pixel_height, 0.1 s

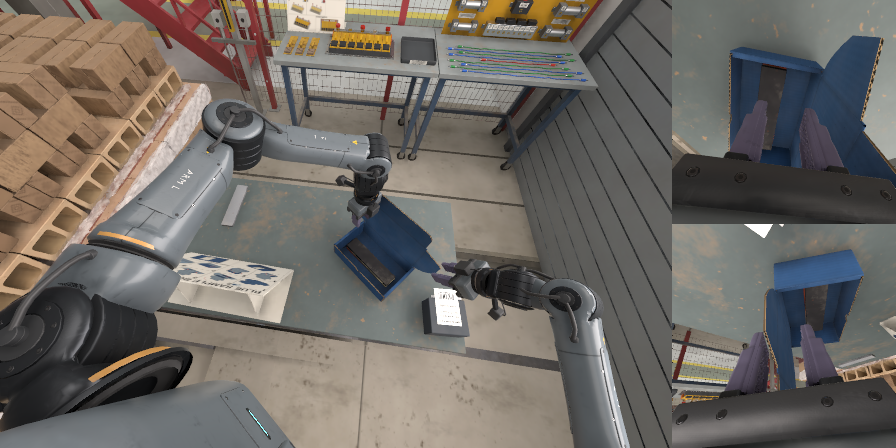R 307 670 198, -32 85 42, -75 4 -66, 36. L 84 684 385, 0 100 0, 75 0 66, 37. Base. Head 41 62. Camera 892, 0 88 47, 100 0 0

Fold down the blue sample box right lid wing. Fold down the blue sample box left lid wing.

R443265227500500504500 L359203231489500491497
